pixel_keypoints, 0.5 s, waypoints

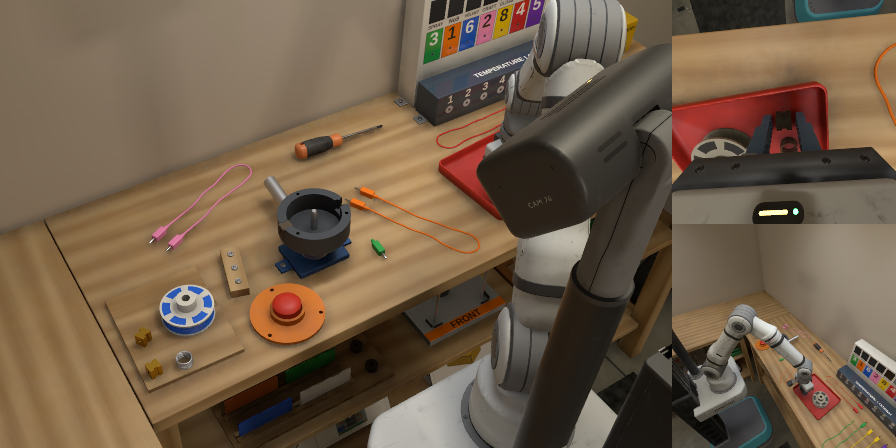R 321 -63 1552, -2 70 71, -85 36 -39, 30. Base. Camera 1920, 2 -71 -71

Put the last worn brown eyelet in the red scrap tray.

R674351474 B500500500
